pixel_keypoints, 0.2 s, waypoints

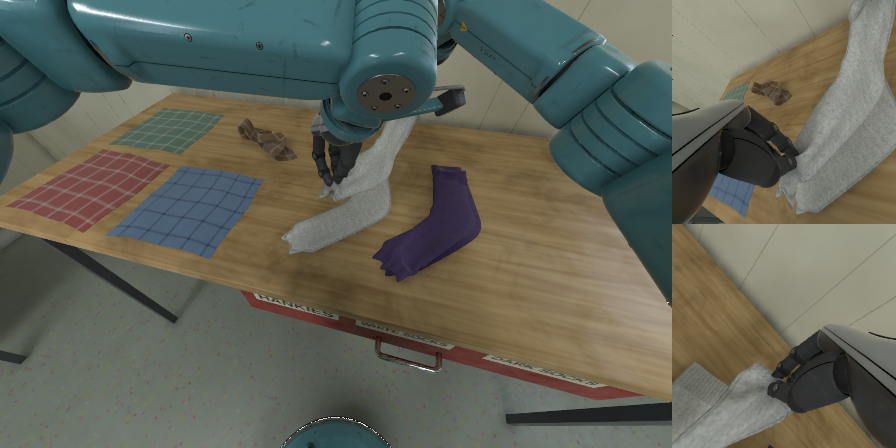R 160 -270 550, 0 64 77, 9 -76 64, 0, tips 18 44 123, 22 58 126, 3 51 123. L 2 -73 386, 0 65 76, 47 67 -57, 0, tips 17 -49 121, 22 -58 126, 3 -51 123. Base. Head 0 50. Camera 1210, 0 -64 -77

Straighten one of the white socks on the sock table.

R595247487579343489578338489t502532482i497473487m501493496 L518348476517464482510453482t504474484i496528486m502507496 B500499500
